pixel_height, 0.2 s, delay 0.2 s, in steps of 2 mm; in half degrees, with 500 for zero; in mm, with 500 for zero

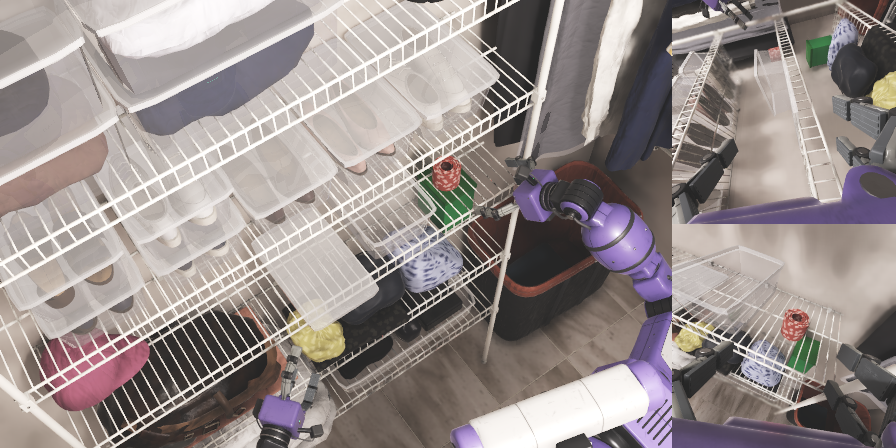R 251 1474 1031, -60 58 55, 67 0 74, 128. L -199 1576 671, 29 0 96, 0 100 0, 128. Camera 2735, -7 84 54, 100 8 0

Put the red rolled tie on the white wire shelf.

R493189630499499499500 L300358579500500500501
